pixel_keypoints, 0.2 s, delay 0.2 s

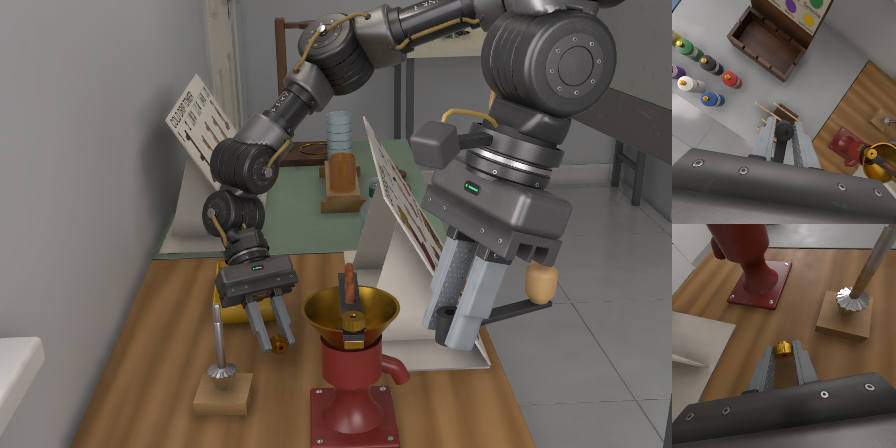R -86 168 1137, 34 87 -34, -89 18 -42, 25. L 88 77 606, -29 93 22, -42 -33 84, 23. Base. Camera 618, -3 -93 -38

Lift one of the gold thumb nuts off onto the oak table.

R409535474419657504408659510 L666427500606638484620655516 B500500500
